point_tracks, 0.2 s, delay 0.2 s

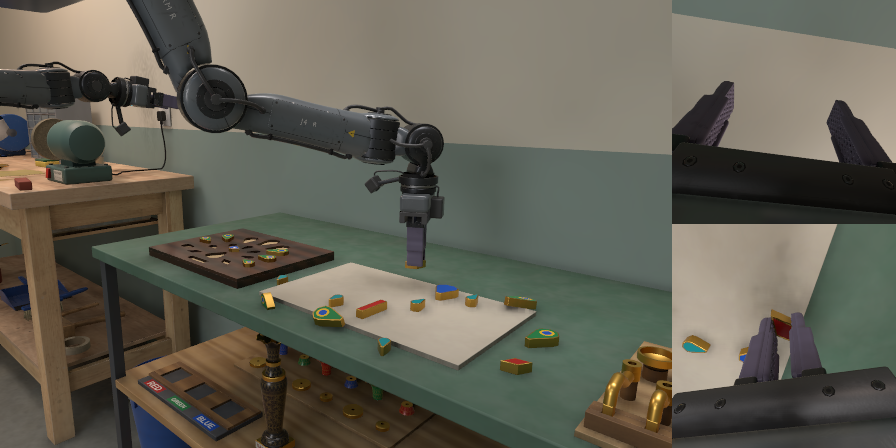R 148 62 949, 0 98 21, 31 -20 93, 17. L -418 -310 1326, 69 2 73, -71 -19 68, 94. Base. Camera 323, 1 -98 -21
0: (417.1, 192.1, 0.924)
1: (413.5, 259.1, 0.932)
2: (416.7, 253.8, 0.966)
10: (127.2, 93.3, 1.239)
11: (162.1, 101.9, 1.365)
12: (184.1, 103.6, 1.288)
base: (0.000, 0.000, 0.000)

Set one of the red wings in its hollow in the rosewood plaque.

0: (360.3, 185.5, 0.948)
1: (360.8, 249.8, 0.965)
2: (358.5, 247.0, 0.984)
10: (126.9, 93.3, 1.239)
11: (161.9, 101.9, 1.365)
12: (183.8, 103.6, 1.288)
